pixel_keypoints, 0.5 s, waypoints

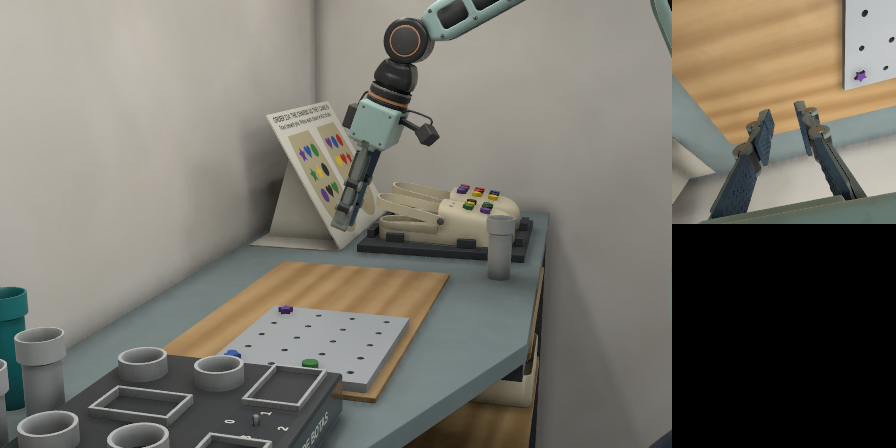R 16 -16 1287, -33 90 30, -29 21 -93, 30. Base. Camera 401, 0 -98 -21

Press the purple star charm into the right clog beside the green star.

R473451419455558422443572419
